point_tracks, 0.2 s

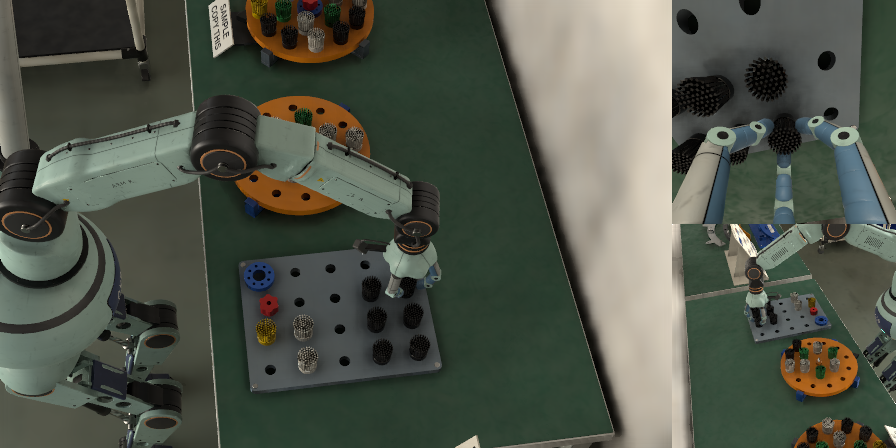R 131 109 1824, -2 53 85, 59 -68 43, 32, tips 0 -22 147, 20 12 148, -22 13 147. Base. Camera 1649, 3 -53 -85
0: (410.1, 248.9, 1.722)
1: (397.1, 290.9, 1.813)
2: (412.5, 271.4, 1.835)
3: (0.000, -0.022, 0.147)
4: (0.020, 0.012, 0.148)
5: (-0.022, 0.013, 0.147)
base: (0.000, 0.000, 0.000)

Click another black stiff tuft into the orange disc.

0: (410.2, 248.4, 1.720)
1: (399.8, 287.0, 1.815)
2: (410.0, 274.2, 1.830)
3: (0.000, -0.005, 0.138)
4: (-0.003, -0.001, 0.134)
5: (0.001, 0.000, 0.134)
